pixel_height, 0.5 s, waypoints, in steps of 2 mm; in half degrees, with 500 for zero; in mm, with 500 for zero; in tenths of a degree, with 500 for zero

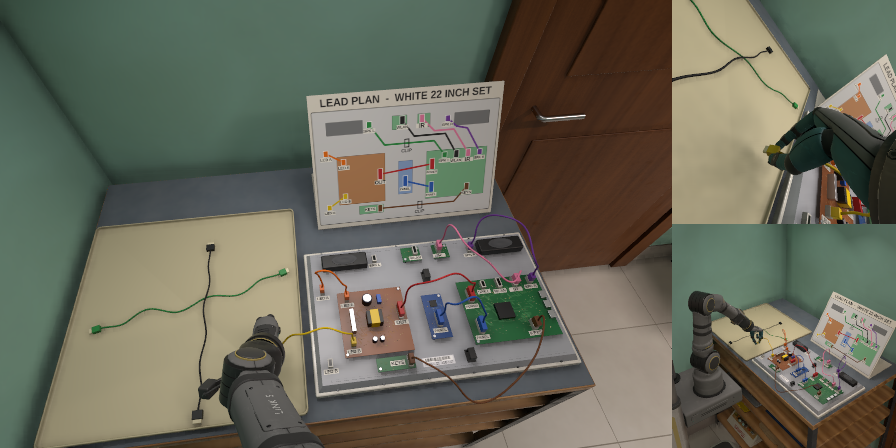R -114 709 241, 10 100 0, -6 0 100, 2, tips 13 28 104, 14 49 106, 6 37 53. Base. Camera 1601, 0 81 59, 100 0 0

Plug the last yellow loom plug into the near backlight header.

R299347462507499460498t502513495i502488495m500500500 B500500500
